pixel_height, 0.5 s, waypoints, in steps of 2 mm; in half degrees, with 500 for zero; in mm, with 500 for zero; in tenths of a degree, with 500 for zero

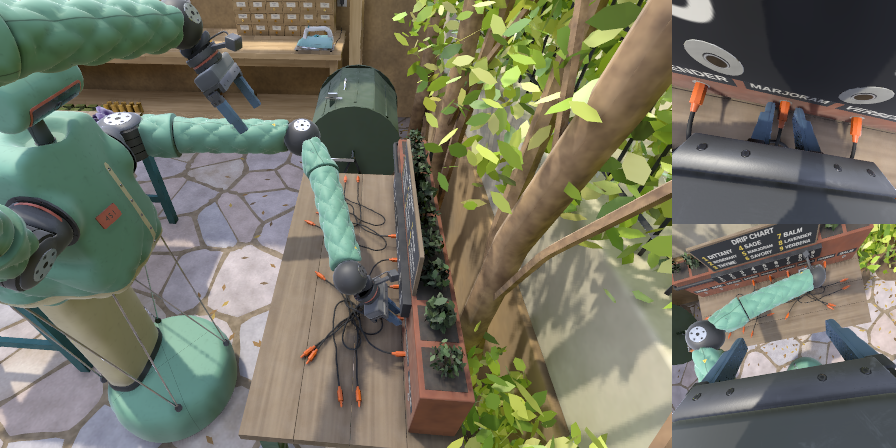R -198 380 769, 50 87 -4, -8 0 -100, 110. L 163 907 591, 64 76 -5, -8 0 -100, 26. Base. Camera 1761, -1 68 73, 100 1 0

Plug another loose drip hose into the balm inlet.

R247113691 L372319439500529501500 B500500500
